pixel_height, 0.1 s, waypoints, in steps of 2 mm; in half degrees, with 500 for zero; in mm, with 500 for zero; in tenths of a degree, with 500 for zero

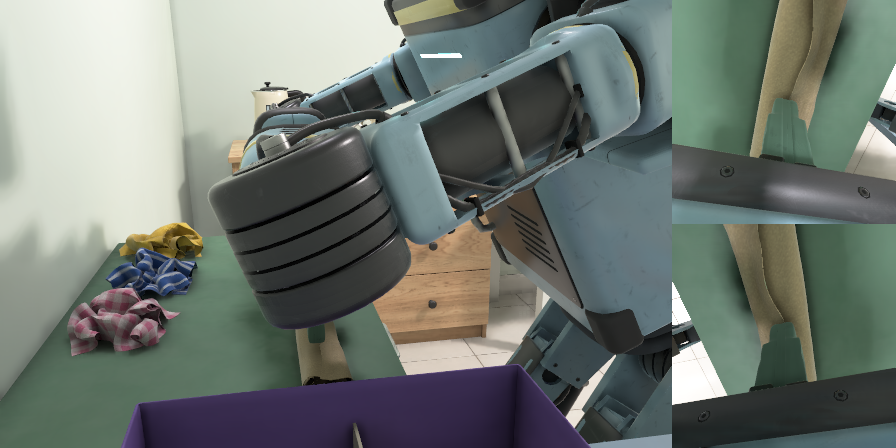R -46 332 762, 1 99 -11, -99 0 -13, 0. L -37 332 660, -2 99 12, 99 0 13, 0. Base. Camera 1153, -1 28 96, 100 4 0

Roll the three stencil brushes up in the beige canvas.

R304300409501500499504 L308334409500500498503 B500500500
